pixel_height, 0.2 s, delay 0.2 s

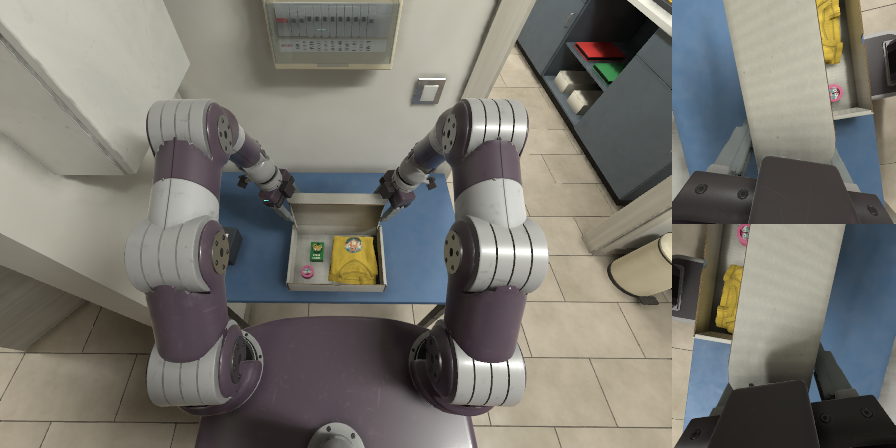R 130 691 484, -34 94 1, -34 -14 93, 58. L -125 690 486, 34 94 0, -36 14 -92, 60. Base. Head 0 58. Camera 915, 0 85 53, 100 0 0

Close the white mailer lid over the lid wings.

R382209223499504495494 L290207224498497505492 B500500500
